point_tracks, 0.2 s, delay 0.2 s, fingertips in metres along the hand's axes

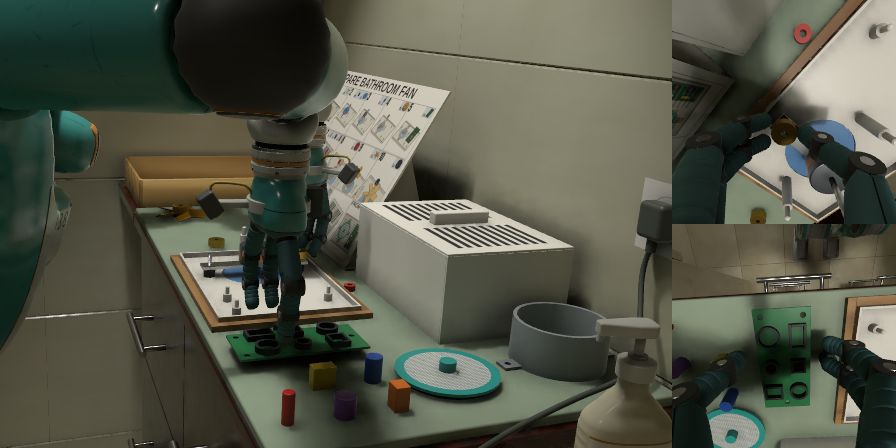R -66 91 819, -6 97 25, -35 -26 90, 73, tips 0 -46 145, 12 45 147, -12 45 147. L -52 33 1096, -6 97 25, -49 19 -85, 25, tips 0 21 145, 12 -20 147, -12 -20 146. Base. Camera 362, 6 -97 -25
0: (277.8, 198.5, 0.789)
1: (285.8, 325.2, 0.777)
2: (261.0, 293.7, 0.861)
3 thumb: (0.000, -0.046, 0.145)
4 index: (0.012, 0.045, 0.147)
5 middle: (-0.012, 0.045, 0.147)
10: (302.3, 162.9, 1.067)
11: (290.0, 249.7, 1.077)
12: (306.5, 243.0, 1.115)
13 thumb: (0.000, 0.021, 0.145)
14 index: (0.012, -0.020, 0.147)
15 middle: (-0.012, -0.020, 0.146)
base: (0.000, 0.000, 0.000)

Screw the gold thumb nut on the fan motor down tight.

0: (277.9, 198.9, 0.789)
1: (285.9, 325.6, 0.777)
2: (261.0, 293.9, 0.862)
10: (302.3, 162.6, 1.066)
11: (303.5, 250.5, 1.076)
12: (293.4, 241.6, 1.116)
